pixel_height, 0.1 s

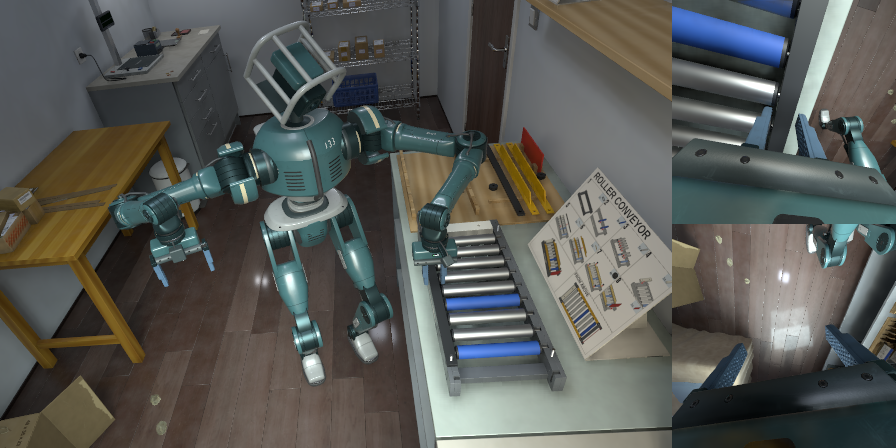R -479 770 855, 0 100 0, 93 0 37, 110. L 164 900 886, 1 100 -3, -100 1 1, 34. Base. Camera 972, -7 61 79, 99 12 0

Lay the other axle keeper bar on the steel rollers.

R187272202 L435267101500500500500 B500500500
